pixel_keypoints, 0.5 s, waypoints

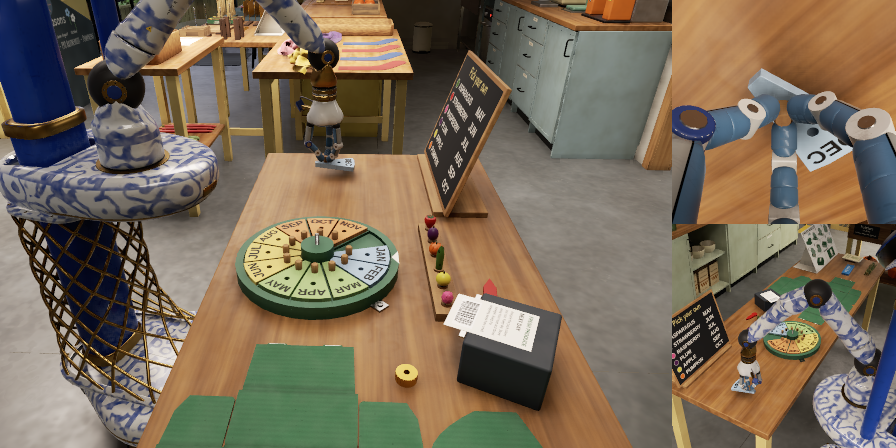R -26 -176 1265, 1 87 50, 96 -15 24, 7, tips 0 -12 146, 9 6 146, -10 6 146. Base. Camera 527, 0 -87 -50

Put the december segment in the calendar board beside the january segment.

R491300384489378390497375391t500514493i482490488m518490488 B500500500
